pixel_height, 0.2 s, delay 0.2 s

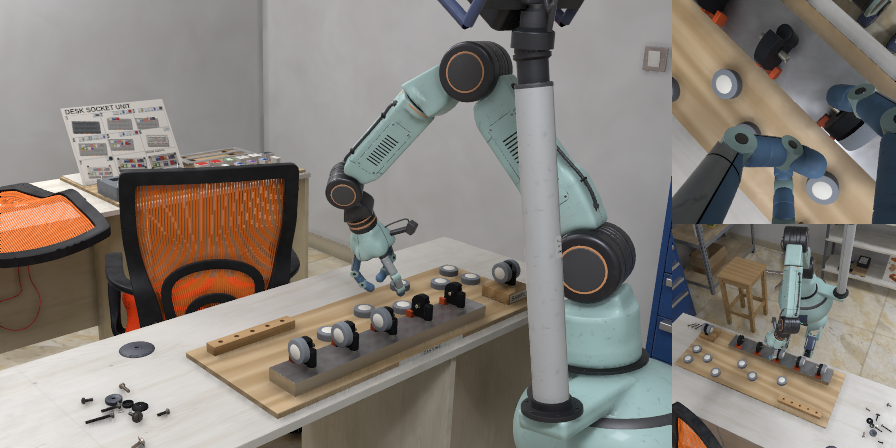R 125 609 1535, 40 89 23, -54 43 -72, 60, tips 0 24 113, 39 23 147, -39 22 147. Base. Camera 748, 0 30 95, 100 -2 0

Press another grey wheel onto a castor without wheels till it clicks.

R398267138446485535499t500500500i500500500m499500500 B500500500
